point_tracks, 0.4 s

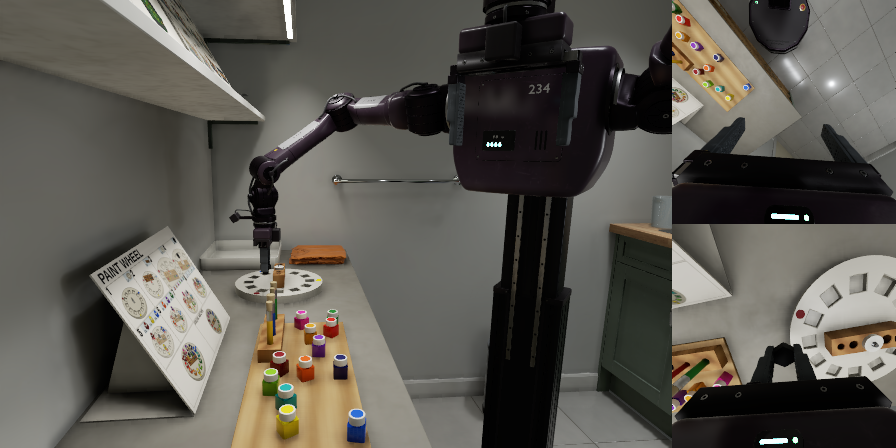R -209 125 1218, -1 98 18, 0 -18 98, 26. L 199 -104 483, -1 98 18, 78 12 -61, 110. Base. Camera 470, 1 -98 -18
0: (263.5, 225.3, 1.197)
1: (263.1, 267.4, 1.195)
2: (265.7, 263.1, 1.241)
10: (513.5, 24.5, 0.461)
11: (567.3, 133.5, 0.443)
12: (451.8, 134.9, 0.523)
base: (0.000, 0.000, 0.000)

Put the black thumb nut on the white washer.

0: (273.9, 219.4, 1.303)
1: (274.1, 257.0, 1.315)
2: (274.5, 255.3, 1.335)
10: (513.6, 24.5, 0.461)
11: (567.5, 133.5, 0.443)
12: (451.9, 135.0, 0.522)
